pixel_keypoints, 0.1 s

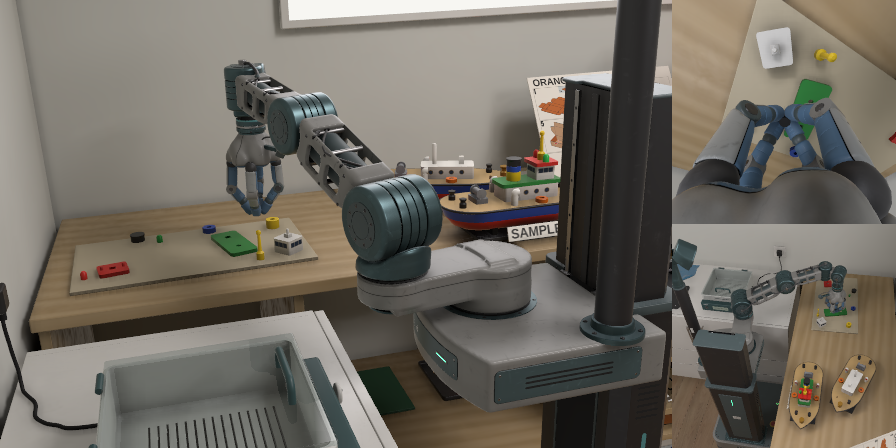R -166 -37 1570, 4 94 33, -100 3 4, 8, tips 0 -13 158, 15 0 157, 0 14 157, -12 0 157. Base. Camera 557, -4 -94 -32

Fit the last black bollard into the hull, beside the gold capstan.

R446375511454458509445458511t500509496i488500494m500487494r511500494 B500500500
